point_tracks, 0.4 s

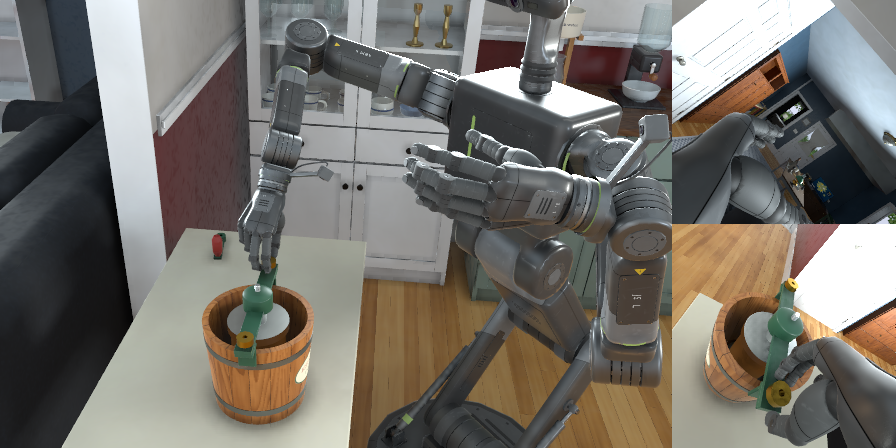R -135 71 1313, -3 86 50, -32 47 -82, 37, tips 14 21 124, 24 73 125, 6 72 125, -10 40 66, -21 39 59. L 126 -86 726, -73 -49 48, 64 -26 72, 96, tips 15 12 123, 21 -106 124, 4 -106 125, -13 -107 122, -28 -104 102. Base. Camera 964, 4 -87 -50
0: (266.8, 205.8, 1.252)
1: (273.5, 251.0, 1.336)
2: (262.1, 265.6, 1.290)
3: (0.014, 0.021, 0.124)
4: (0.024, 0.073, 0.125)
5: (0.006, 0.072, 0.125)
6: (-0.010, 0.040, 0.066)
7: (-0.021, 0.039, 0.059)
10: (543.5, 196.6, 0.669)
11: (473.9, 136.8, 0.768)
12: (419.4, 155.6, 0.685)
13: (0.015, 0.012, 0.123)
14: (0.021, -0.106, 0.124)
15: (0.004, -0.106, 0.125)
16: (-0.013, -0.107, 0.122)
17: (-0.028, -0.104, 0.102)
base: (0.000, 0.000, 0.000)

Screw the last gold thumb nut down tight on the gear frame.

0: (266.4, 205.7, 1.252)
1: (266.7, 250.5, 1.337)
2: (267.2, 266.0, 1.288)
3: (0.015, 0.021, 0.124)
10: (543.4, 196.2, 0.669)
11: (473.8, 136.6, 0.768)
12: (419.2, 155.3, 0.685)
